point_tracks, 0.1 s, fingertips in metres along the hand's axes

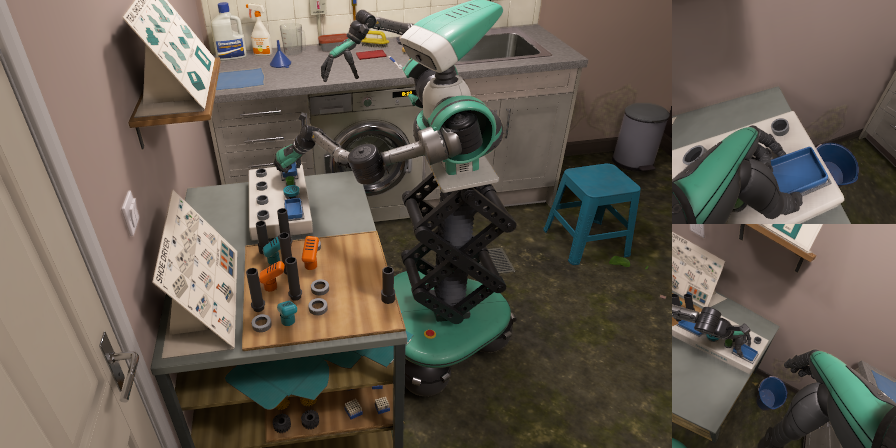R 18 -545 2059, 7 91 41, -99 10 -5, 96, tips 15 -12 123, 21 106 124, 4 106 125, -13 107 122, -28 104 102. L -179 -213 2081, 5 47 88, 98 -18 4, 34, tips 15 -12 125, 15 -77 125, 7 -44 64, -10 -42 57, -22 -41 52. Base. Camera 1118, -6 -81 -58
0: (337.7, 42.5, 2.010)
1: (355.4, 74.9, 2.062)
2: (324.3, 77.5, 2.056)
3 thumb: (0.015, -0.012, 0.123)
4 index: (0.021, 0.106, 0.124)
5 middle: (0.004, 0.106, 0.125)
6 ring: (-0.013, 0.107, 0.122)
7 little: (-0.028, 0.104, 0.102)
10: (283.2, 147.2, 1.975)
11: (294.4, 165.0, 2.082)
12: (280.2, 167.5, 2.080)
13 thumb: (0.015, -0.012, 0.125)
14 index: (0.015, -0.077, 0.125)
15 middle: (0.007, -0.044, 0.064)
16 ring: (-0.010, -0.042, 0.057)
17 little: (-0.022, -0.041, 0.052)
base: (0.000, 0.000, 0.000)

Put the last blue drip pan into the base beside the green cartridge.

0: (337.7, 42.5, 2.010)
1: (355.3, 74.9, 2.062)
2: (324.3, 77.5, 2.056)
10: (282.8, 148.3, 1.978)
11: (292.3, 166.4, 2.084)
12: (282.2, 168.4, 2.082)
13 thumb: (0.016, -0.020, 0.124)
14 index: (0.016, -0.071, 0.125)
16 ring: (-0.011, -0.042, 0.057)
17 little: (-0.021, -0.041, 0.052)
